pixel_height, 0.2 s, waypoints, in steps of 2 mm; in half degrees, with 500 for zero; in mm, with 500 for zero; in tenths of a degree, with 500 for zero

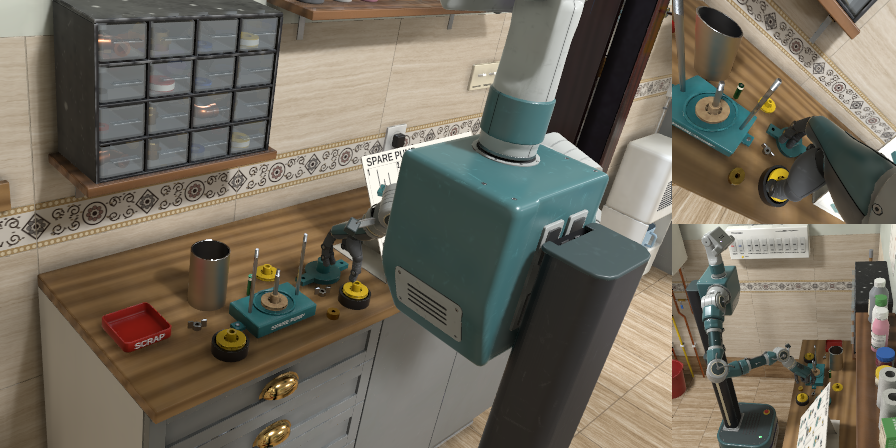R 129 775 1263, 0 100 1, -68 -1 74, 57, tips 15 10 125, 24 82 126, 6 82 126, -10 41 66, -21 39 59. Base. Camera 1721, 7 47 88, 99 -15 0

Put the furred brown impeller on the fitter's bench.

R322257489500500500482t500510500i500491500m500492500r500500499l500500500 B500500500
